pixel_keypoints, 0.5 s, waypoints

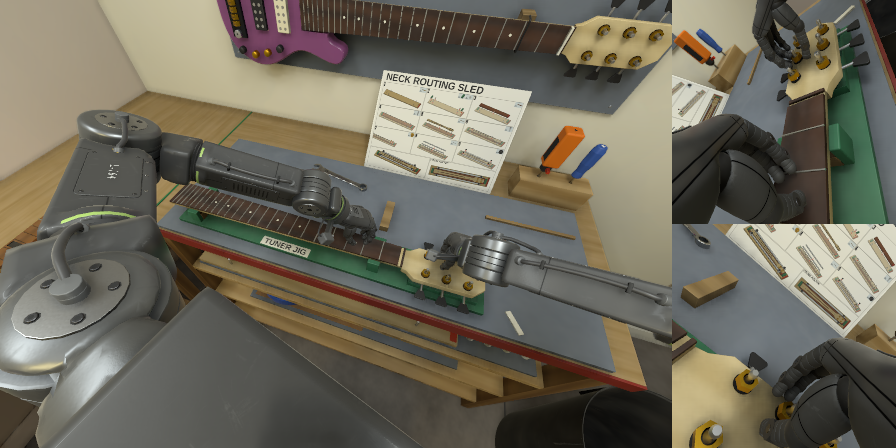R 252 84 620, -6 59 81, 33 -75 57, 24, tips 13 23 105, 18 57 105, 4 63 107, -10 57 102, -23 58 92. L 55 41 644, 2 61 79, -97 20 -13, 16, tips 13 -26 103, 18 -55 105, 3 -56 105, -11 -56 102, -23 -58 92. Base. Head 33 52. Camera 615, 0 -61 -79

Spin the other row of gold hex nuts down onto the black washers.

R664523477635573487636558473t500500500i500499500m499485495r500499500l500500500 L524479515510530511530523514t498513502i499498501m500498501r500500500l500500500 B500500500
